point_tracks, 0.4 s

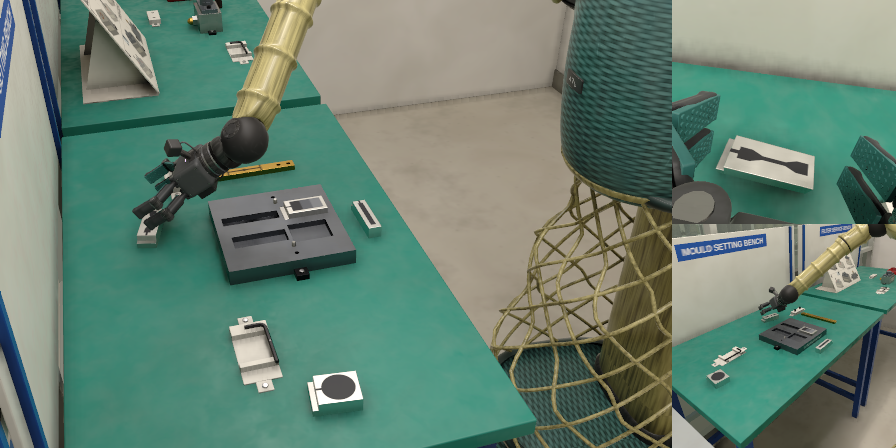R -355 -42 1464, -83 48 30, -3 -56 83, 112. Camera 852, 0 -83 -56
0: (195.9, 169.2, 1.429)
1: (140.4, 220.3, 1.410)
2: (152.5, 182.8, 1.519)

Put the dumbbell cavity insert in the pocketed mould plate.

0: (192.4, 181.6, 1.442)
1: (136.9, 232.1, 1.423)
2: (149.9, 194.4, 1.533)
